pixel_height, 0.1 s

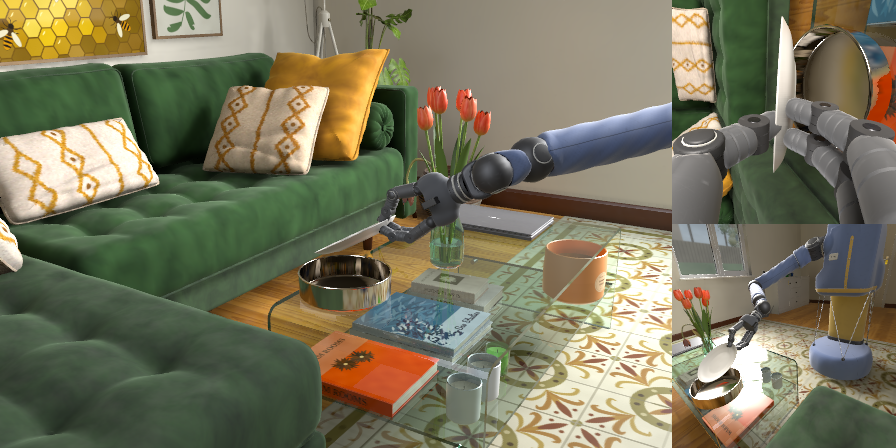R 107 437 1412, -72 51 48, 42 86 -28, 0, tips 0 -12 177, 15 10 177, -15 10 178. Camera 627, -1 30 95, 100 2 0

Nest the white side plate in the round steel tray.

R380227176500500501501t500521489i500487495m500486495
